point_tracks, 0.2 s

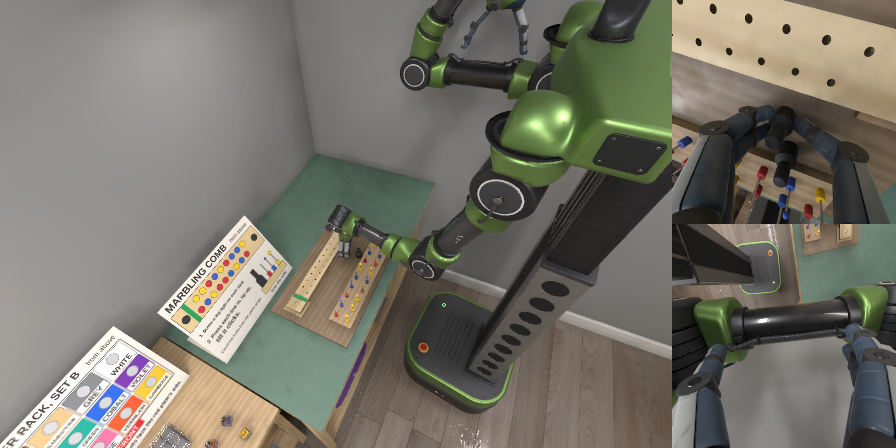R 423 -479 849, 10 65 76, -83 -37 42, 126, tips 0 -75 146, 12 74 147, -12 74 147. L 44 113 1305, 2 79 61, 32 -59 74, 19, tips 0 18 145, 12 -18 146, -12 -19 146. Base. Camera 1898, -9 -65 -76
0: (507.2, -10.2, 0.759)
1: (522.5, 47.5, 0.819)
2: (465.7, 40.3, 0.880)
3: (0.000, -0.075, 0.146)
4: (0.012, 0.074, 0.147)
5: (-0.012, 0.074, 0.147)
10: (345.7, 227.8, 1.231)
11: (347.1, 247.5, 1.320)
12: (344.4, 253.8, 1.290)
13: (0.000, 0.018, 0.145)
14: (0.012, -0.018, 0.146)
15: (-0.012, -0.019, 0.146)
base: (0.000, 0.000, 0.000)

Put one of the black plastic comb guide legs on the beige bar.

0: (507.2, -10.2, 0.758)
1: (522.6, 47.5, 0.818)
2: (465.8, 40.3, 0.880)
10: (345.4, 225.6, 1.221)
11: (346.3, 246.8, 1.304)
12: (344.6, 250.6, 1.286)
13: (0.000, 0.004, 0.140)
14: (0.012, -0.008, 0.143)
15: (-0.012, -0.009, 0.143)
